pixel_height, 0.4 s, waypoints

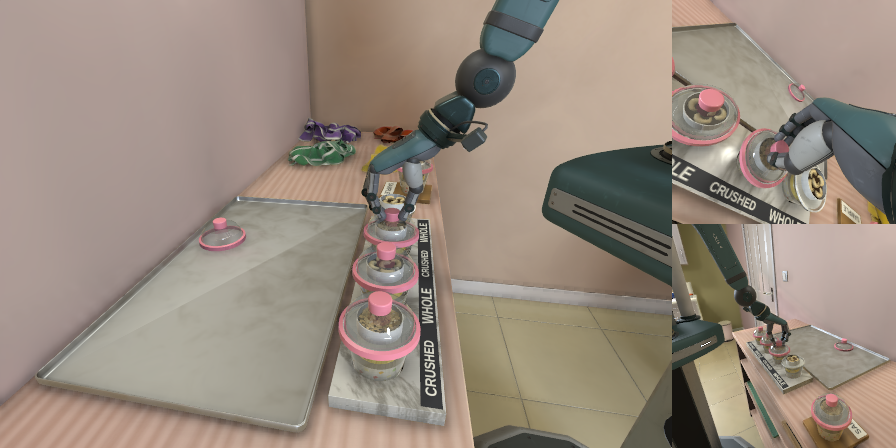R 87 259 537, 0 100 0, -96 0 27, 19, tips 16 28 124, 21 61 125, 4 64 126. Base. Camera 375, -1 46 89, 100 2 0

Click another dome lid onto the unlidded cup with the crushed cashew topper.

R390212115500500500516t499492500i500510500m500509500 B500500500
